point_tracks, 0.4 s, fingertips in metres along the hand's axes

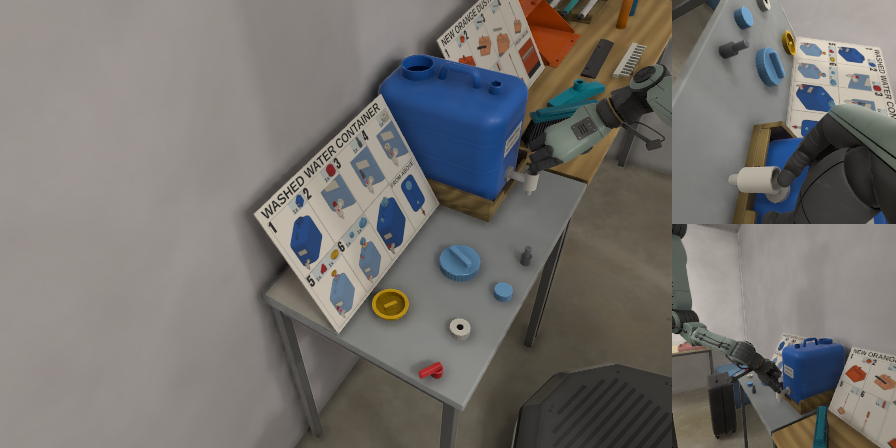R 466 -138 1228, -20 24 95, -87 41 -29, 15, tips 19 32 148, 20 81 150, 8 52 90, -13 49 80. Camera 935, -10 -69 -71
0: (575.5, 141.3, 1.114)
1: (548.5, 158.8, 1.233)
2: (536.6, 164.8, 1.223)
3 thumb: (0.019, 0.032, 0.148)
4 index: (0.020, 0.081, 0.150)
5 middle: (0.008, 0.052, 0.090)
6 ring: (-0.013, 0.049, 0.080)

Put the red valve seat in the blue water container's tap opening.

0: (574.1, 145.7, 1.123)
1: (547.5, 162.7, 1.242)
2: (535.6, 168.6, 1.232)
3 thumb: (0.019, 0.033, 0.148)
